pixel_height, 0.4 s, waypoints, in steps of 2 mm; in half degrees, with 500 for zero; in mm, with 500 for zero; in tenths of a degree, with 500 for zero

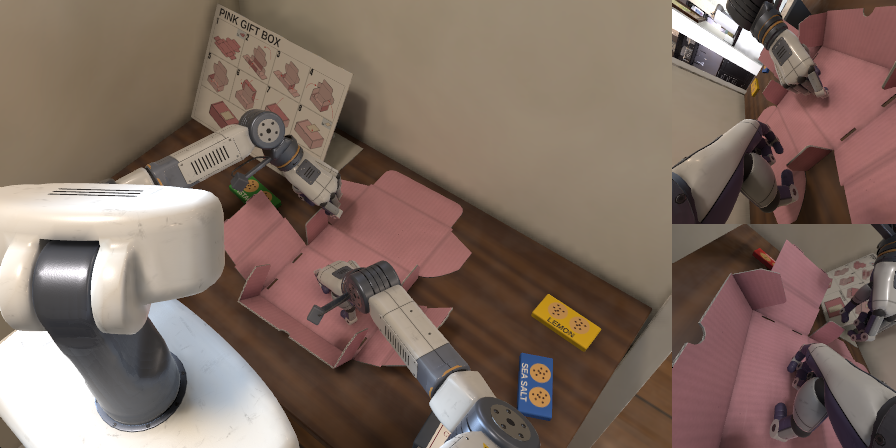R -14 1107 662, 1 100 1, -52 0 85, 30, tips 13 16 107, 16 78 107, 6 44 74, -10 40 66, -21 39 59. L -40 1033 844, 16 96 22, -79 -1 61, 14, tips 17 -26 107, 17 -67 107, 6 -43 74, -10 -40 66, -21 -39 59. Base. Camera 1866, -1 79 61, 100 1 0

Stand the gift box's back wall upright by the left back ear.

R333311370499500501499t504501504i500502501m500499500r500500500l500500500 L322214404499500500492t500495500i500506500m500500501r500500500l501500500 B500500500
